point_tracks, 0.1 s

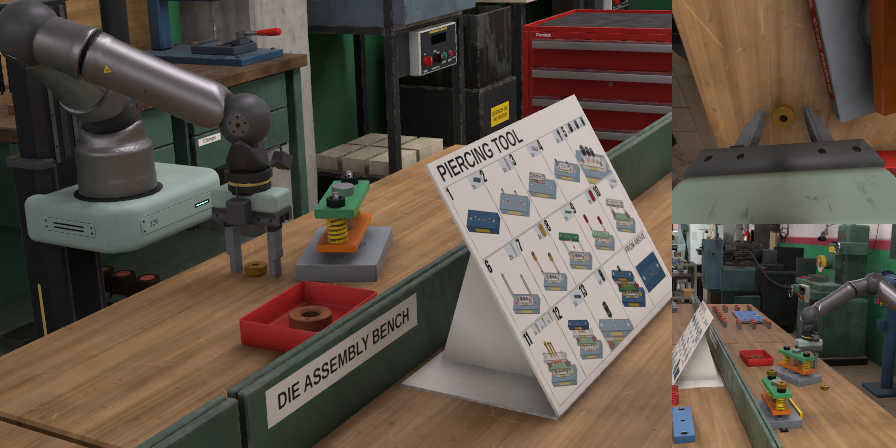R -121 63 1680, 5 96 29, 89 9 -45, 57. Base. Camera 552, -5 -96 -29
0: (248.9, 188.1, 1.645)
1: (232.8, 262.7, 1.697)
2: (276.8, 268.0, 1.662)
base: (0.000, 0.000, 0.000)

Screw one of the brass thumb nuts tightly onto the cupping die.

0: (248.8, 188.0, 1.645)
1: (243.2, 263.8, 1.688)
2: (266.0, 266.6, 1.671)
